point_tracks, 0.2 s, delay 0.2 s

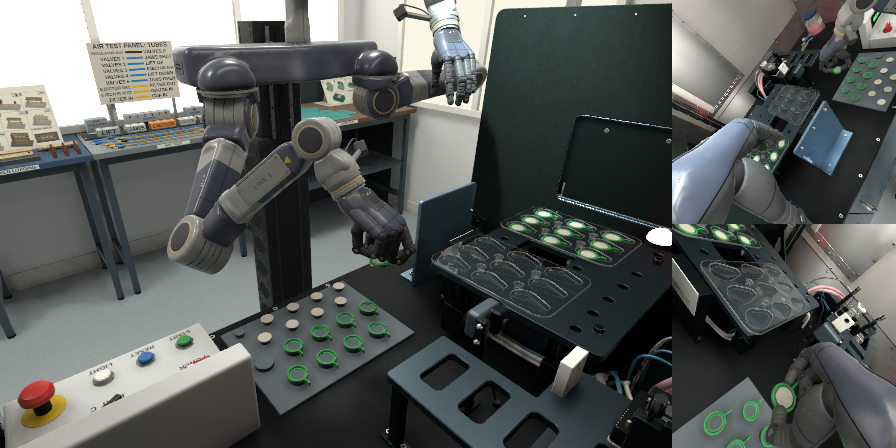R 77 67 704, 0 90 44, 87 22 -45, 17, tips 17 24 107, 17 68 108, 6 45 62, -10 42 57, -22 41 51. L 245 -295 931, 1 90 44, -16 -44 88, 96, tips 15 12 123, 21 -106 124, 4 -106 125, -13 -107 122, -28 -104 102. Base. Camera 1323, 0 -90 -44
0: (382.9, 197.8, 0.650)
1: (369.9, 259.1, 0.712)
2: (389.5, 264.7, 0.695)
3: (0.017, 0.024, 0.107)
4: (0.017, 0.068, 0.108)
5: (0.006, 0.045, 0.062)
6: (-0.010, 0.042, 0.057)
7: (-0.022, 0.041, 0.051)
10: (448.1, 36.3, 0.878)
11: (432.6, 90.2, 0.982)
12: (452.5, 98.3, 0.880)
13: (0.015, 0.012, 0.123)
14: (0.021, -0.106, 0.124)
15: (0.004, -0.106, 0.125)
16: (-0.013, -0.107, 0.122)
17: (-0.028, -0.104, 0.102)
base: (0.000, 0.000, 0.000)

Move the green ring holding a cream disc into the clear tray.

0: (443.4, 186.1, 0.649)
1: (429.6, 249.7, 0.707)
2: (441.8, 252.8, 0.697)
3: (0.018, 0.031, 0.105)
4: (0.018, 0.060, 0.105)
6: (-0.011, 0.042, 0.057)
7: (-0.021, 0.041, 0.051)
10: (448.3, 36.4, 0.878)
11: (432.8, 90.3, 0.983)
12: (452.6, 98.3, 0.880)
